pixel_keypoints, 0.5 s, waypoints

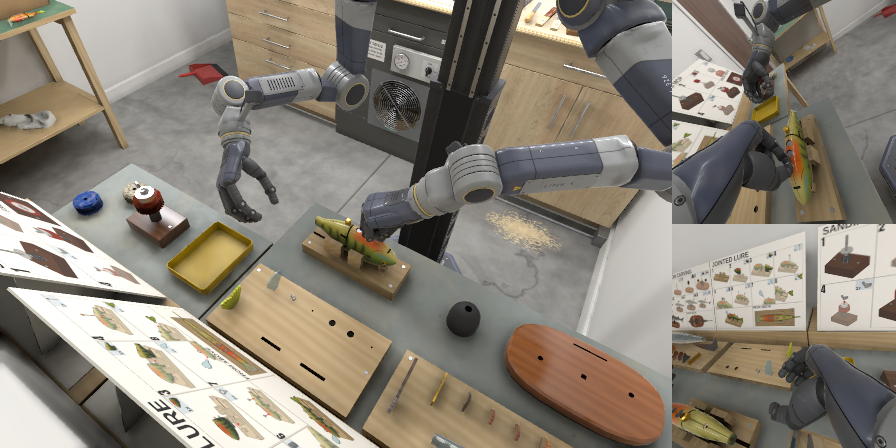R -143 -34 806, 61 76 24, -55 62 -56, 38, tips 15 20 124, 21 73 125, 4 73 125, -13 74 121, -28 76 110. L 81 21 772, -8 65 76, 95 28 -14, 0, tips 15 -42 123, 17 -52 125, 7 -43 70, -10 -40 62, -21 -39 56. Base. Camera 1569, 2 -66 -75

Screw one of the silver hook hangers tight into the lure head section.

R386401500438459502417487498t500500500m500500500r500499500l500500500 L549450496543521494539509505t500492496i502509497m500500494r500499495l500499496 B500500500
